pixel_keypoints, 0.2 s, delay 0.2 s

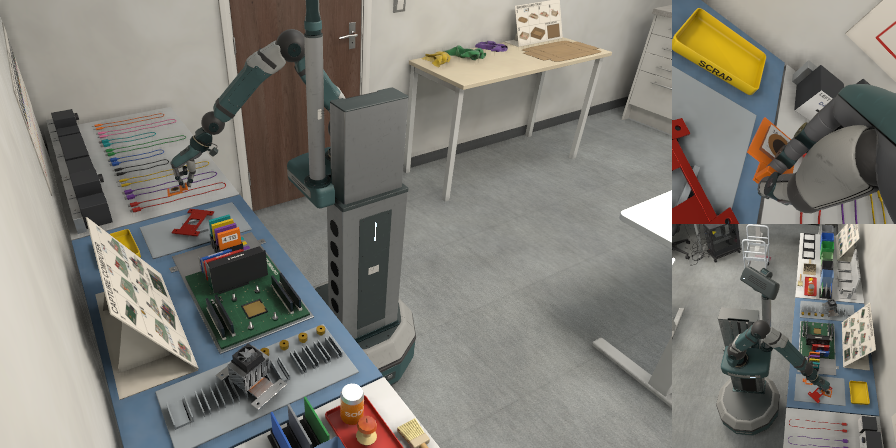R -513 -138 1824, -2 83 56, -97 11 -20, 0, tips 16 40 125, 17 55 126, 6 45 63. Base. Camera 1064, -1 -82 -57

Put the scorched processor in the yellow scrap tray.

R319413470327461471321462470t503512496i502486495m500500500
